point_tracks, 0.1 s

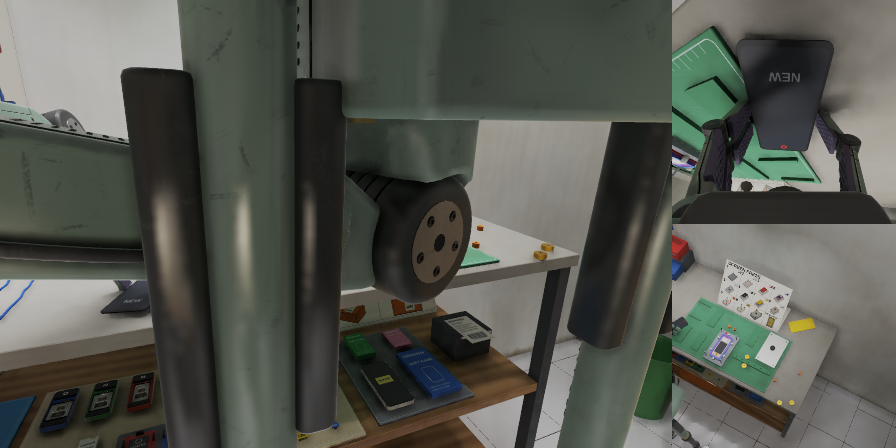R -312 89 606, 17 77 61, -98 14 11, 73. Base. Camera 284, 1 -96 -28
0: (104.8, 220.5, 0.532)
1: (171.9, 273.6, 0.601)
2: (119.2, 280.5, 0.611)
base: (0.000, 0.000, 0.000)

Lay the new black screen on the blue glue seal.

0: (105.1, 217.5, 0.531)
1: (171.5, 271.1, 0.600)
2: (120.2, 277.8, 0.610)
